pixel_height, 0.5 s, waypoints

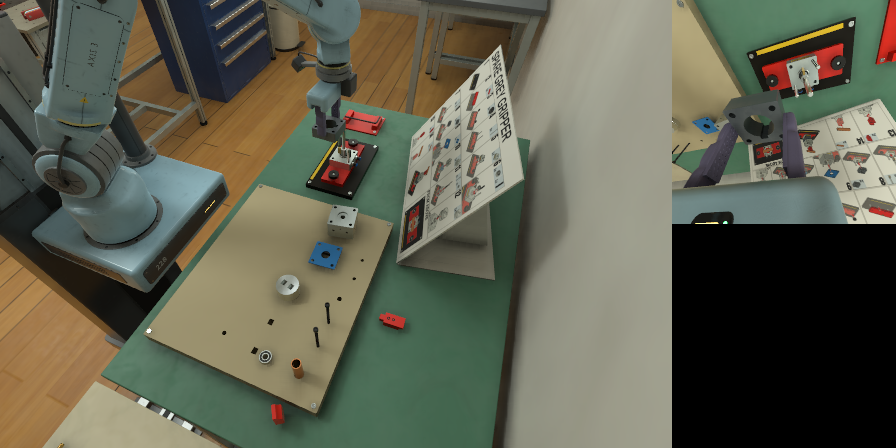R -11 449 673, -1 100 0, 43 1 90, 53. Base. Camera 602, -1 77 64, 100 2 0

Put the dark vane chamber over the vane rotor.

R347114117501495500490 B500500500
